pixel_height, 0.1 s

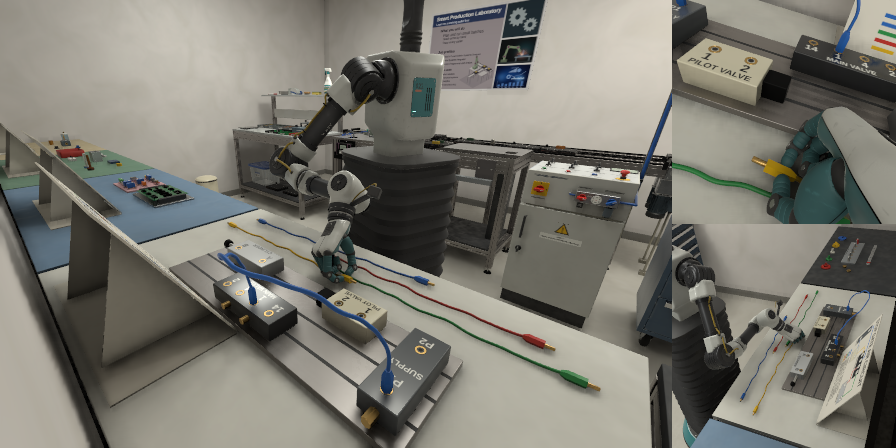R 21 381 591, 30 91 -28, -70 2 -72, 2, tips 18 34 106, 18 57 108, 6 43 68, -10 41 60, -22 40 55. Base. Camera 385, 0 38 92, 100 0 0

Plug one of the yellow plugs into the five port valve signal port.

R338268035500499511498t500504498i501495497m500500502r500500501l500500501 B500500500
